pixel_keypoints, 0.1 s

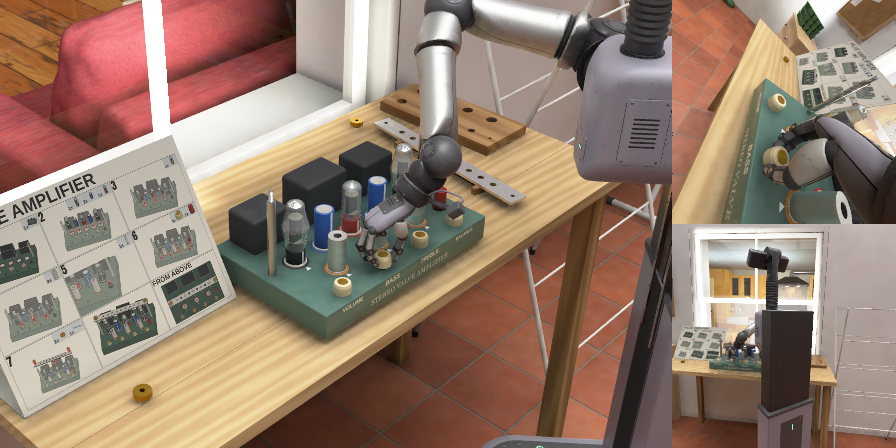R 79 58 1758, -2 84 54, -96 14 -25, 21, tips 13 21 104, 20 53 105, 5 55 105, -8 36 47. Base. Camera 1080, 2 -84 -54

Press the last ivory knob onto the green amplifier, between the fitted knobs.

R549464502552552501538556503t501521494i499491497m500488495r500500500 B500500500
